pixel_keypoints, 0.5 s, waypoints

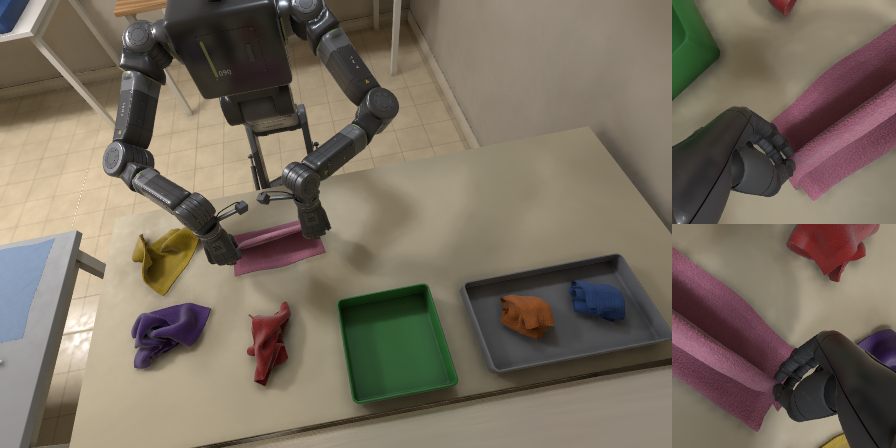R -294 68 970, -6 0 100, 30 95 2, 0, tips 16 44 122, 20 60 126, 4 57 125, -13 52 121, -28 53 109. L -75 2 979, -1 0 100, -24 -97 0, 0, tips 17 -45 122, 21 -61 126, 4 -56 125, -12 -53 122, -28 -54 109. Base. Camera 910, -10 -49 -87

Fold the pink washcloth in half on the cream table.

R395567519403549516405559517t502523488i499481492m501492496r500500500l500501500 L477526522477513518478523520t502477488i499520492m500507496r500500500l500500500 B500500500
